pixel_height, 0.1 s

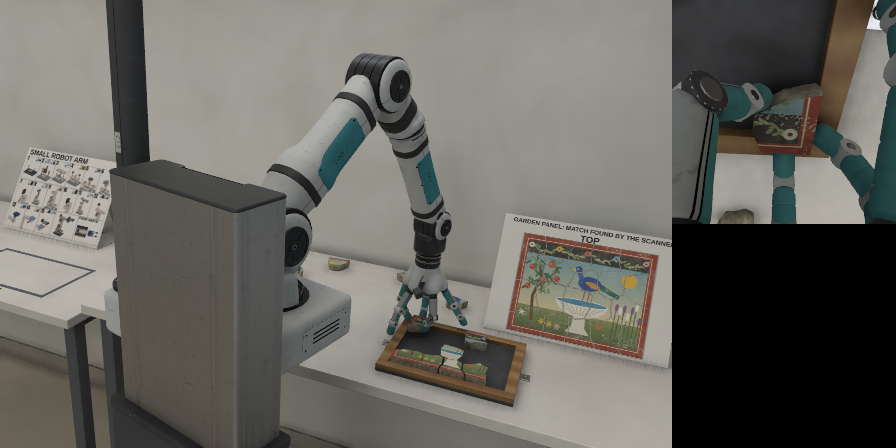R 244 707 1328, -1 100 1, -31 -1 95, 41, tips 0 -27 146, 89 -29 145, 17 24 146, -18 24 147, -100 -32 140. Base. Camera 746, 2 33 94, 100 -5 0

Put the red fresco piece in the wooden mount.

R419321035500500500485t500508496i500500500m494495497r505493497l500500500 B500500500
